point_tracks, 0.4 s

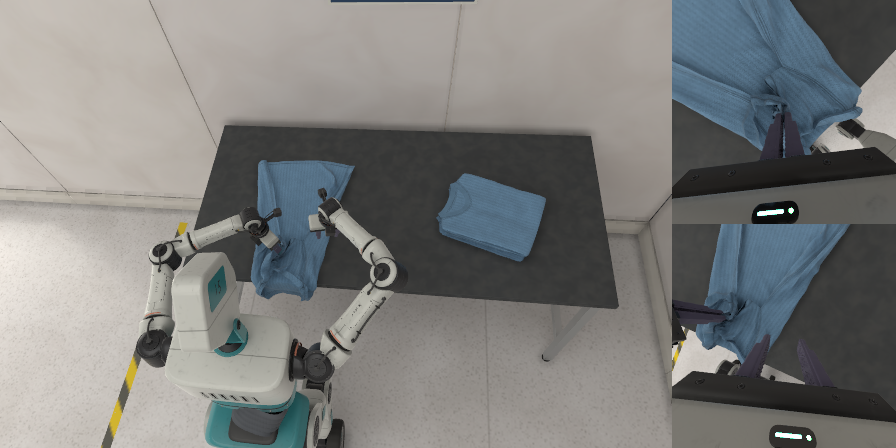R -31 35 1818, -5 30 95, 99 -12 9, 51. L -222 92 1926, 23 43 87, 66 59 -46, 5. Base. Camera 2553, -9 -51 -86
0: (327.6, 222.5, 1.704)
1: (316.3, 234.1, 1.815)
2: (336.2, 231.7, 1.821)
10: (264.5, 234.5, 1.821)
11: (277.8, 249.5, 1.920)
12: (273.8, 245.5, 1.932)
base: (0.000, 0.000, 0.000)

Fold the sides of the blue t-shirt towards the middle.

10: (272.7, 241.6, 1.816)
11: (286.9, 256.9, 1.912)
12: (283.3, 251.9, 1.926)
